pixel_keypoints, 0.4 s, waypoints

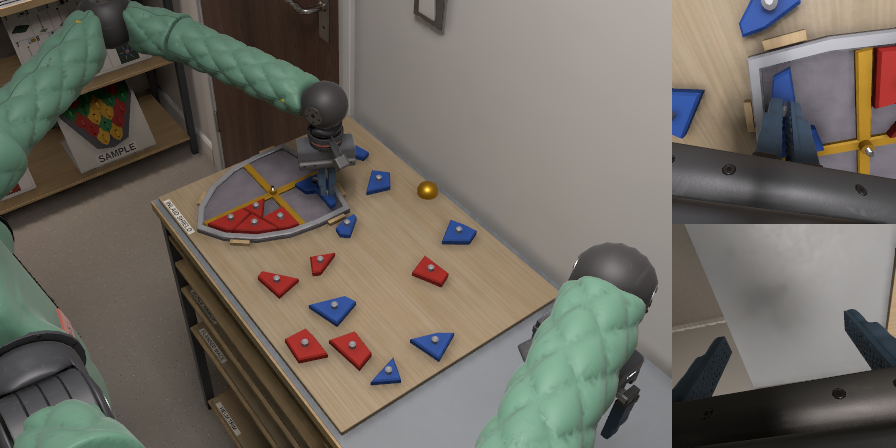R 295 212 939, 1 71 70, -59 -56 58, 110. L -19 -73 1543, 1 71 70, -99 10 -9, 6. Base. Camera 1084, -1 -71 -70

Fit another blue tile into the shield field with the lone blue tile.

R755663500 L489382504481451503499448504 B500500500
